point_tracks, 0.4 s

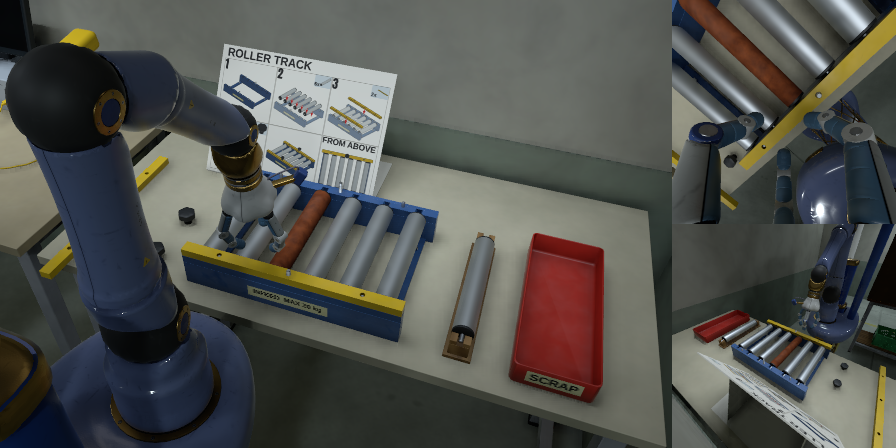R -135 21 1027, 5 61 79, -14 79 -60, 52, tips 0 -34 147, 29 17 147, -29 17 147. Base. Camera 841, 2 -76 -65
0: (246.3, 190.1, 0.932)
1: (262.2, 218.9, 1.048)
2: (253.4, 251.5, 1.005)
3: (0.000, -0.034, 0.147)
4: (0.029, 0.017, 0.147)
5: (-0.029, 0.017, 0.147)
base: (0.000, 0.000, 0.000)

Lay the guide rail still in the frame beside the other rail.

0: (282.3, 206.0, 0.943)
1: (292.9, 245.8, 1.048)
2: (276.9, 273.1, 0.996)
4: (0.030, 0.017, 0.147)
